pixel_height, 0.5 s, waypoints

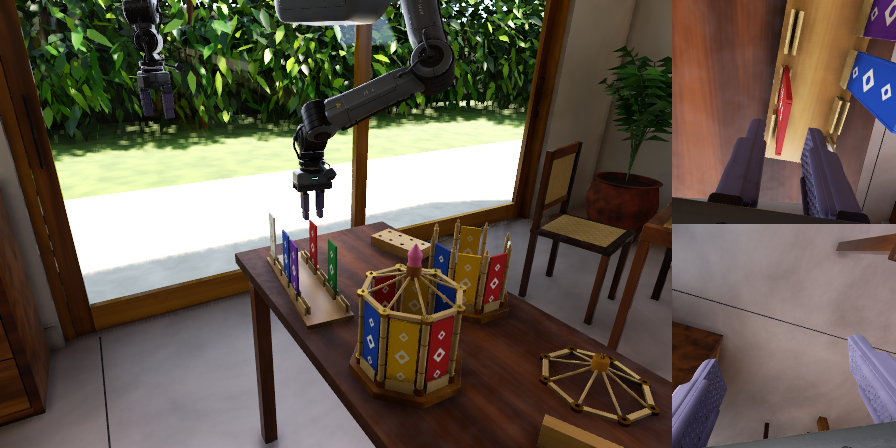R -556 182 1365, 0 100 0, 84 0 -54, 94. L -61 411 1084, 0 100 0, -92 0 -39, 29. Base. Camera 600, 0 38 93, 100 -1 0

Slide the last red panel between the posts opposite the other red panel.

R158112418 L312235123500500500500 B500500500
